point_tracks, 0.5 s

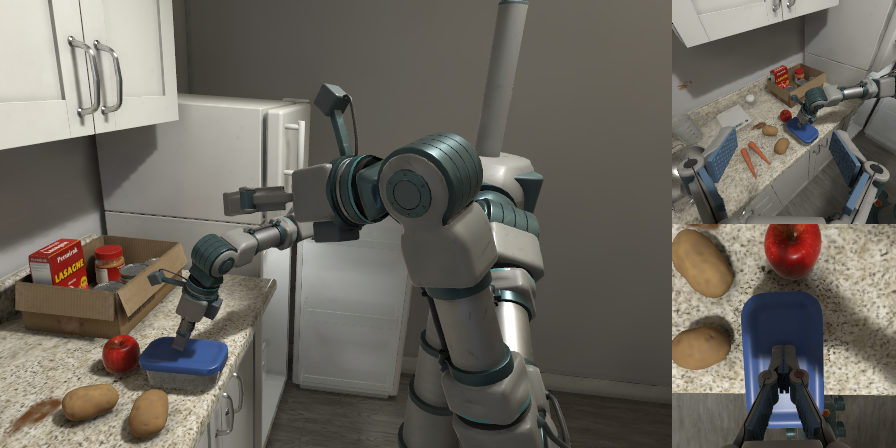R -325 248 866, -41 86 31, 6 -31 95, 0. L -81 -23 487, -72 6 69, 69 -5 73, 96. Base. Camera 1532, 6 -95 -32
0: (197.7, 295.2, 0.830)
1: (177.8, 344.1, 0.857)
2: (181.7, 338.5, 0.876)
10: (341.1, 192.3, 0.405)
11: (302.9, 202.6, 0.529)
12: (223.0, 203.6, 0.445)
base: (0.000, 0.000, 0.000)

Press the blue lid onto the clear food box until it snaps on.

0: (208.5, 287.3, 0.869)
1: (187.0, 338.1, 0.882)
2: (195.6, 325.9, 0.928)
10: (340.9, 192.2, 0.405)
11: (302.8, 202.6, 0.530)
12: (222.9, 203.4, 0.446)
